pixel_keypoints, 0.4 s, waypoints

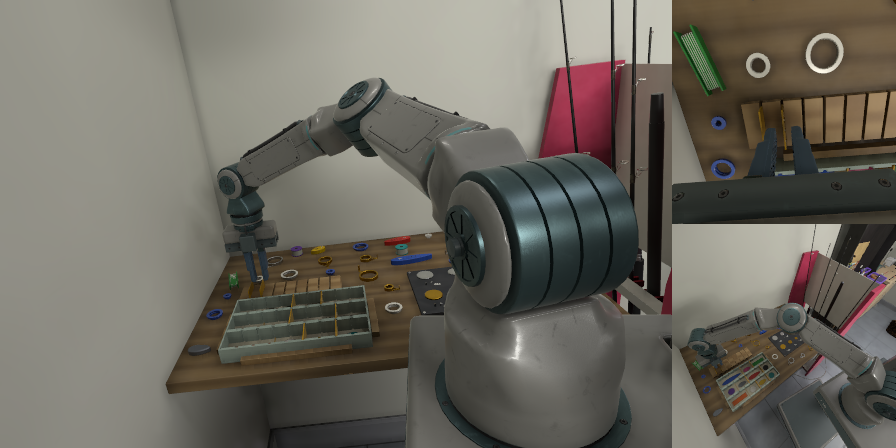R -174 116 977, 13 93 35, 99 -13 -3, 16. Base. Camera 485, -12 -93 -35

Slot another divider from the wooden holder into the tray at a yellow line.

R415516508 B500500500
